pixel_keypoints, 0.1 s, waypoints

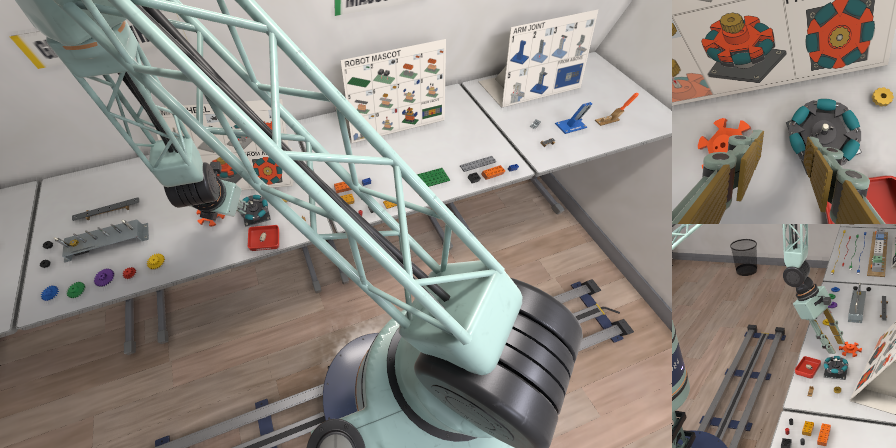R -333 -59 983, -9 7 99, 97 23 7, 51. Camera 919, 0 -50 -87

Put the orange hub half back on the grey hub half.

R365454512366467508389464512
